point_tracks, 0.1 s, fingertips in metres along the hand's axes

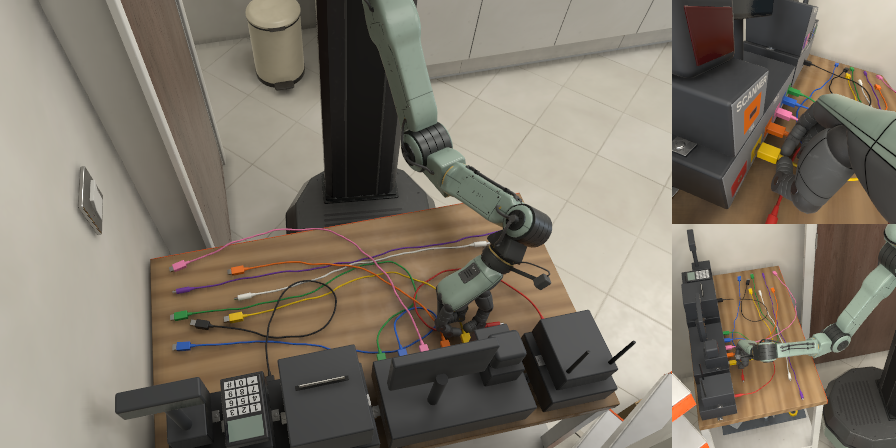R 256 224 1150, 6 83 55, -98 15 -12, 0, tips 22 45 128, 24 68 131, 8 52 85, -13 49 75. Base. Camera 1108, -2 -55 -84
0: (464.0, 286.9, 1.084)
1: (464.7, 331.2, 1.151)
2: (455.4, 332.9, 1.149)
3 thumb: (0.022, 0.045, 0.128)
4 index: (0.024, 0.068, 0.131)
5 middle: (0.008, 0.052, 0.085)
6 ring: (-0.013, 0.049, 0.075)
base: (0.000, 0.000, 0.000)

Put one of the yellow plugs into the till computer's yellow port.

0: (465.7, 290.0, 1.080)
1: (466.7, 334.3, 1.147)
2: (457.3, 336.1, 1.144)
3 thumb: (0.026, 0.068, 0.112)
4 index: (0.030, 0.042, 0.113)
5 middle: (0.008, 0.052, 0.081)
6 ring: (-0.013, 0.049, 0.073)
